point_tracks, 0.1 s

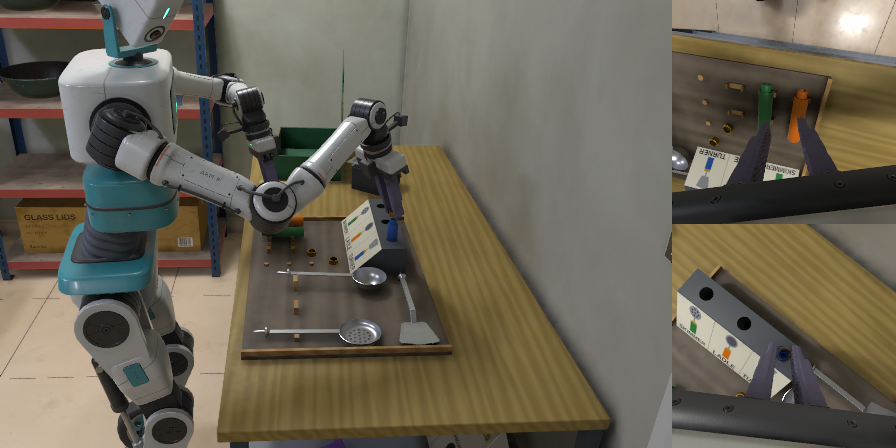R 136 -34 1494, 26 76 60, 56 38 -74, 21. L -156 -66 1665, 22 92 32, -33 -24 92, 39. Base. Camera 794, 2 -89 -45
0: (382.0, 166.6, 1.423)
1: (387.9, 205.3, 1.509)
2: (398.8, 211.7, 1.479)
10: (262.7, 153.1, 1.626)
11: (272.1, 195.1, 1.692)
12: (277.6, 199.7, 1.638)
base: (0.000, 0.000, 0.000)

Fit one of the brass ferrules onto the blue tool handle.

0: (382.1, 166.6, 1.423)
1: (390.8, 206.8, 1.502)
2: (396.1, 210.0, 1.487)
10: (255.3, 155.6, 1.628)
11: (268.5, 194.8, 1.701)
12: (271.1, 201.7, 1.647)
